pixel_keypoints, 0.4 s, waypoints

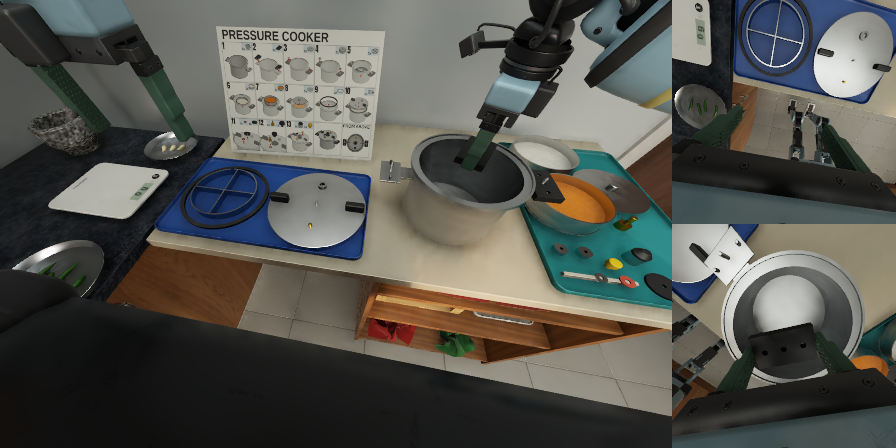R 251 -131 397, 0 59 81, 61 -64 47, 79. L -247 -125 281, 0 60 80, 98 14 -10, 110. Base. Camera 421, 0 -60 -80

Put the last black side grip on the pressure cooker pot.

R599275583576404562575363567 L200145500 B500500500
